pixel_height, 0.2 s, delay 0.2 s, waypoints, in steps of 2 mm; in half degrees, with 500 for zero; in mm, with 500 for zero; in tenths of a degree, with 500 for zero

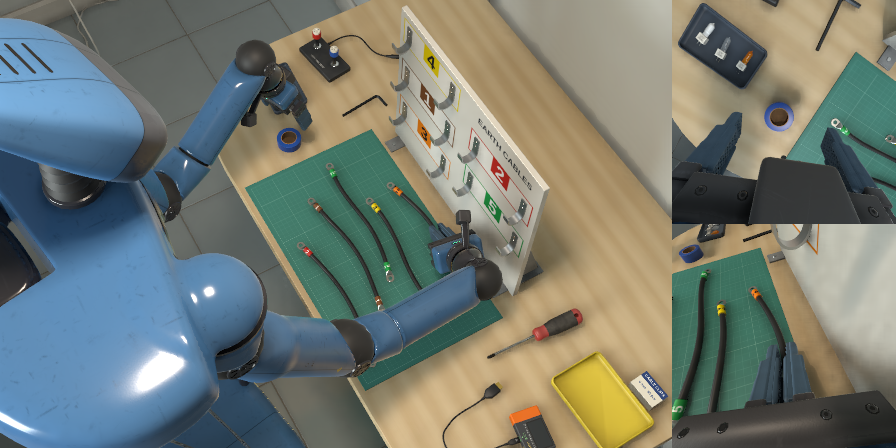R 171 1758 999, -28 57 77, 94 0 34, 8. L -137 1667 1243, 19 96 19, 77 -3 -64, 94. Base. Camera 2544, -2 86 50, 100 2 0

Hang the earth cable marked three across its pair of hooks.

R433224412506500481492 L286109439 B500500500
